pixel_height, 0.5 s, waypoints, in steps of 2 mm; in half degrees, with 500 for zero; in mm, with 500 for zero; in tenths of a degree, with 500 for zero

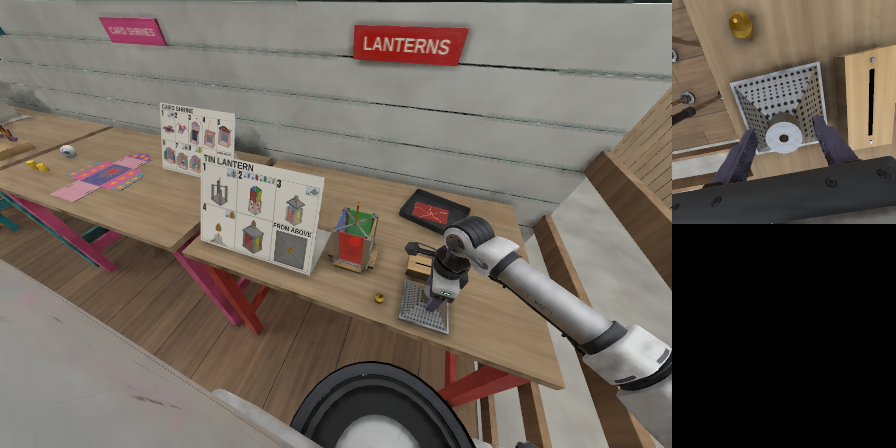R 245 537 278, 0 100 0, 33 0 94, 66. Base. Camera 1406, 0 71 70, 100 0 0

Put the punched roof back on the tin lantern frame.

R431292437500500500461 B500500500
